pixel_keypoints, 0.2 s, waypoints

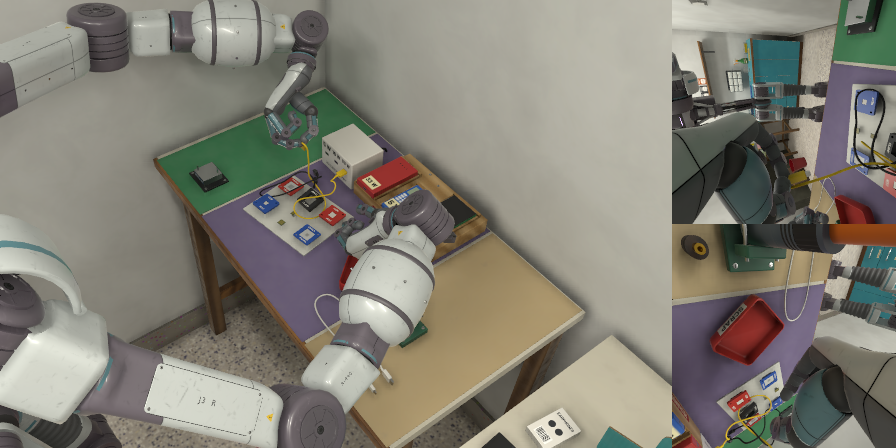R 40 -11 1501, -28 -44 85, -66 73 16, 13, tips 22 35 153, 23 82 155, 9 55 93. L -72 -174 1532, 44 90 -6, 87 -41 26, 0, tips 26 -48 134, 30 -64 136, 9 -56 79. Base. Camera 1234, 1 -68 -74

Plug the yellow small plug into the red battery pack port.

R535530500t500500500i500500500m500500500 L449311496477378488468383489t500488493i500512492m500501500 B500500500
